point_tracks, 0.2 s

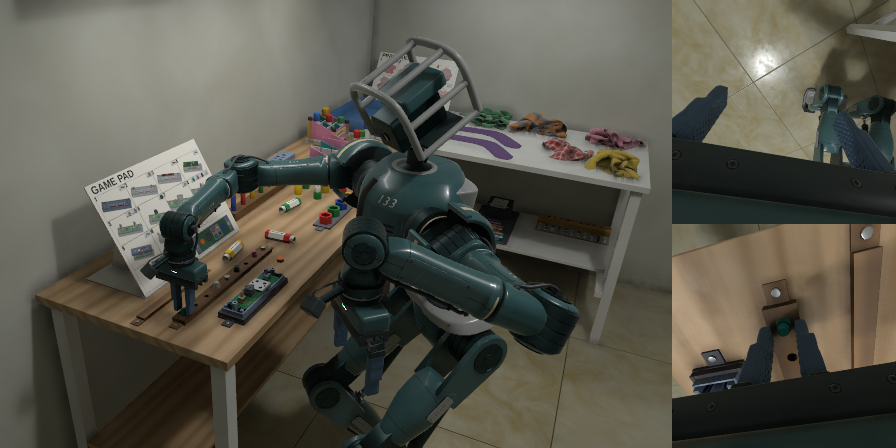R -352 191 1392, -5 89 44, -91 -22 35, 23. L 30 213 930, -5 90 44, -37 -43 82, 110. Base. Camera 838, 5 -90 -44
0: (179.6, 260.6, 1.339)
1: (190.9, 308.1, 1.384)
2: (175.5, 303.0, 1.400)
10: (359.3, 295.2, 0.877)
11: (338.6, 336.1, 0.984)
12: (372.2, 387.9, 0.877)
base: (0.000, 0.000, 0.000)

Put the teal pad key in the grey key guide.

0: (179.6, 260.5, 1.339)
1: (187.8, 307.0, 1.387)
2: (178.5, 303.9, 1.397)
10: (359.3, 295.2, 0.878)
11: (338.6, 336.0, 0.984)
12: (372.1, 387.9, 0.877)
